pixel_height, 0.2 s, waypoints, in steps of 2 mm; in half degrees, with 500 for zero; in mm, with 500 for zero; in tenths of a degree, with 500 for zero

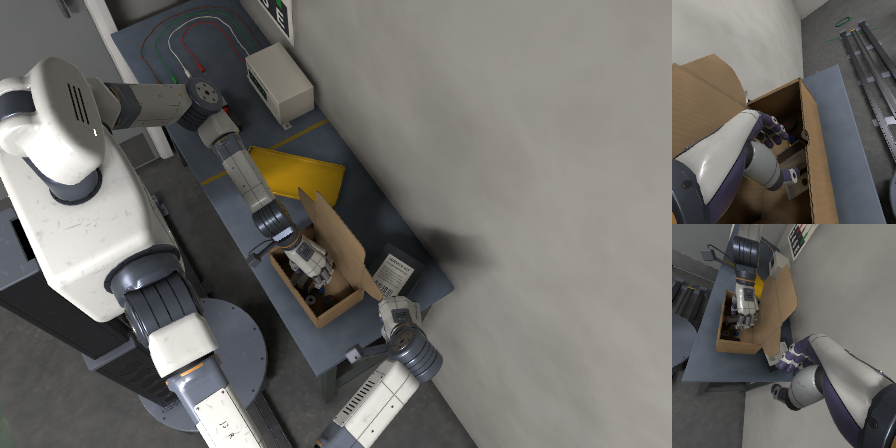R 124 1156 314, 0 100 0, -9 0 100, 24, tips 15 27 124, 21 66 125, 5 66 125, -12 67 122, -27 69 109. L -51 1375 504, 0 100 -1, -84 0 55, 46, tips 15 -16 124, 21 -77 125, 4 -77 126, -12 -78 122, -28 -79 109. Base. Camera 2230, 1 90 43, 100 -2 0

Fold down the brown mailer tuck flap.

R386326537500500500499t500500500i500500500m500500500r500500500l500500500 L307270446500500500501t500500500m500499500r500500500l500500500 B500500500
